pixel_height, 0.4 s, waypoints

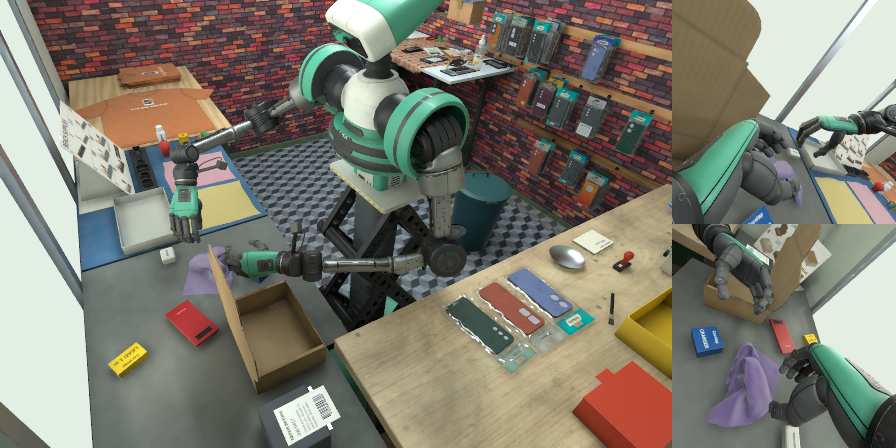R -387 735 854, 1 100 -1, 8 -1 -100, 43, tips 14 18 125, 21 76 125, 4 76 125, -12 76 122, -28 79 109. L -245 715 775, -57 25 78, 82 9 57, 48, tips 15 -15 124, 21 -78 125, 4 -78 126, -12 -79 122, -27 -81 109. Base. Camera 869, 1 63 77, 100 -2 0

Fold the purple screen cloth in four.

R188271056500502500501t500500499i500499500m500500500r500501500l500500500 L240245154500500500501t500500500i500499500m500500499r500500500l500500500 B500500500
